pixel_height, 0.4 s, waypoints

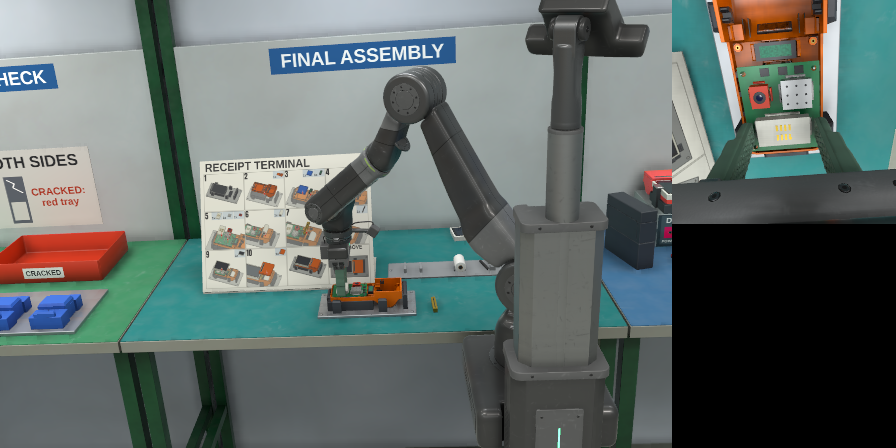R -43 781 1618, 0 100 0, -6 0 -100, 56. Base. Camera 840, -3 36 93, 100 7 0

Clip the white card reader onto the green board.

R341284059500499500506 B500500500
